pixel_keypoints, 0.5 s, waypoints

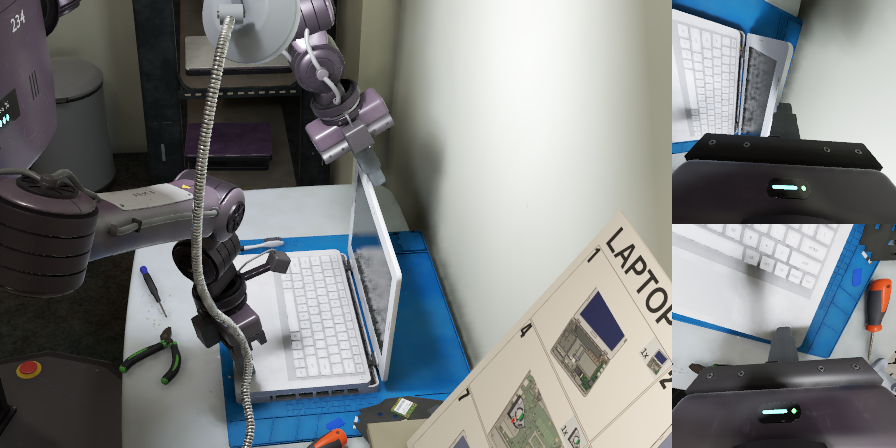R -125 198 1206, 17 80 58, 55 41 -73, 0. L 58 -71 1278, 41 70 59, 86 -51 1, 0. Base. Camera 916, 4 -81 -59

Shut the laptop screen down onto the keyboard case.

R355604448363689464385725441 L450351498487444500474453499 B500500500
